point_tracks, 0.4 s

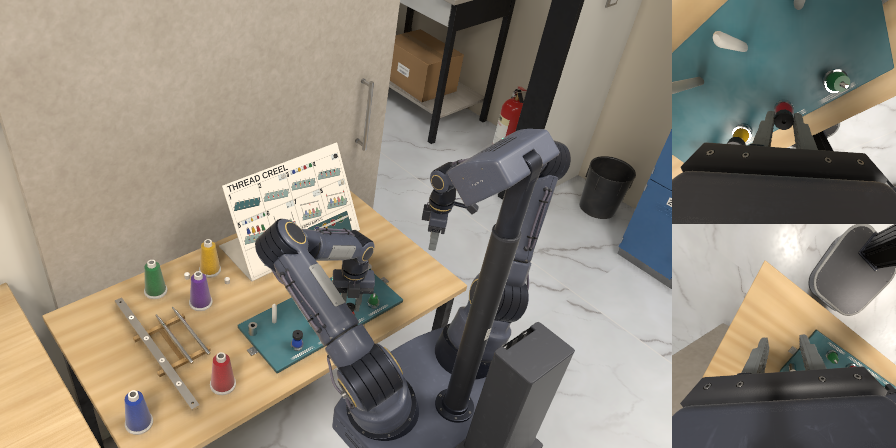R 280 47 1928, -6 76 64, -20 62 -76, 44. L 40 228 1868, -7 76 64, 100 3 6, 27. Base. Camera 1436, 7 -76 -64
0: (439.3, 206.7, 1.851)
1: (433.5, 232.2, 1.952)
2: (431.5, 246.4, 1.904)
10: (352.9, 274.2, 1.791)
11: (357.7, 305.2, 1.869)
12: (341.0, 304.7, 1.867)
base: (0.000, 0.000, 0.000)

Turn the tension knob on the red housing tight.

0: (439.2, 206.7, 1.851)
1: (433.4, 232.3, 1.953)
2: (431.4, 246.4, 1.904)
10: (352.9, 274.0, 1.791)
11: (354.5, 306.9, 1.863)
12: (344.2, 302.8, 1.872)
